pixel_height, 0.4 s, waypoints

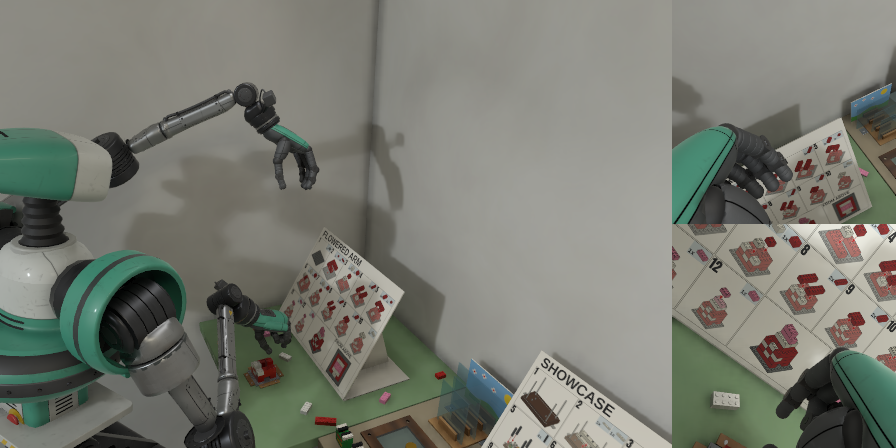R -123 800 1120, 11 99 8, 87 -14 47, 13, tips 15 27 124, 16 67 125, 6 43 71, -10 42 62, -22 40 56. L -79 379 1146, 5 94 -35, -91 -10 -40, 45, tips 15 -17 124, 21 -77 125, 4 -77 125, -13 -77 122, -28 -80 109. Base. Camera 878, 1 38 92, 100 -3 0

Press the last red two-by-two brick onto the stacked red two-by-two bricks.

R275346075500500500501t500500500i500500500m500500502r500500501l500500503 L294182500500500500501t500500500i500500500m500500500l500500500 B500500500
